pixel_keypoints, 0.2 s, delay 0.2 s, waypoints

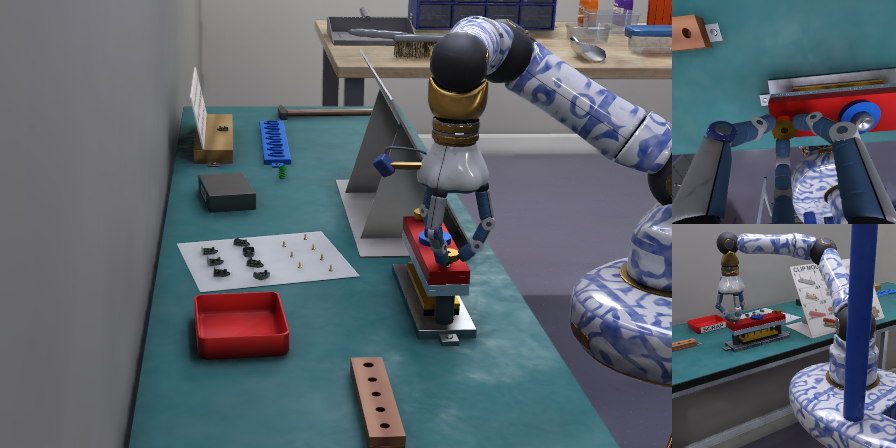R 149 34 1416, -2 94 33, 50 -27 82, 23, tips 0 -19 145, 17 10 146, -17 8 146. Base. Camera 623, 2 -94 -34

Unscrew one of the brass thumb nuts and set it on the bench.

R616408500606543504615534496t500509496i486492492m516495493 B500500500
